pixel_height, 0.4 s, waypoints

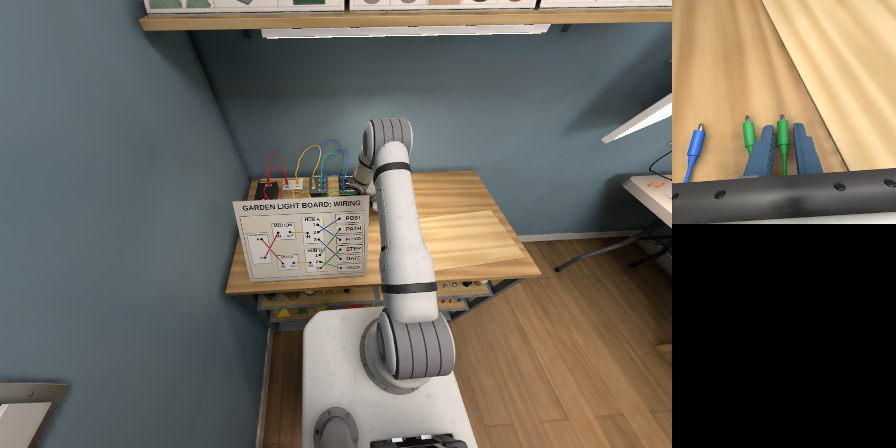R 255 756 627, 71 70 -10, -14 0 -99, 19. Base. Camera 772, 0 80 59, 100 0 0

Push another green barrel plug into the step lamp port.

R393211013500500500481 B500500500
